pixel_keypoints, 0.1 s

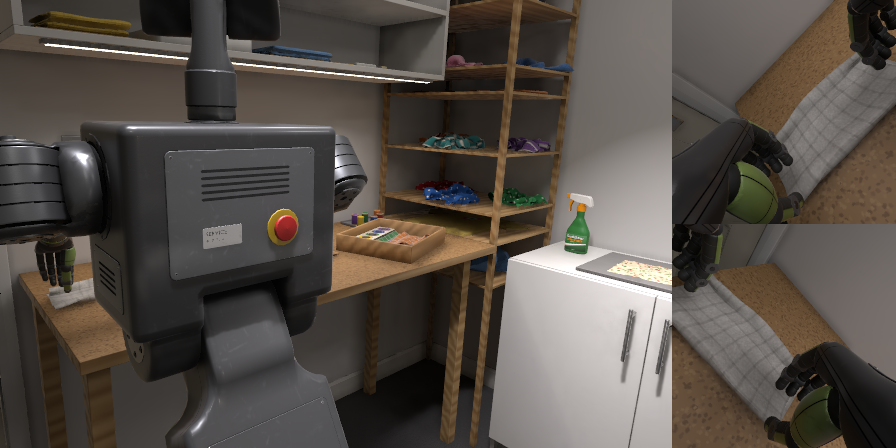R -484 113 1252, -3 97 22, -85 -14 51, 31, tips 15 24 124, 21 70 125, 4 70 125, -12 70 122, -28 72 109. L -621 137 1124, -3 97 23, 49 21 -85, 31, tips 15 -24 124, 21 -70 126, 4 -70 126, -13 -70 122, -28 -72 109. Base. Camera 453, 3 -98 -22

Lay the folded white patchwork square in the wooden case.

R310508503320579502306572505t500500500i500500500m500500500r500500500l500500500 L228524503234605501233593506t500500501i500500500m500500500r500500500l500500500 B500500500
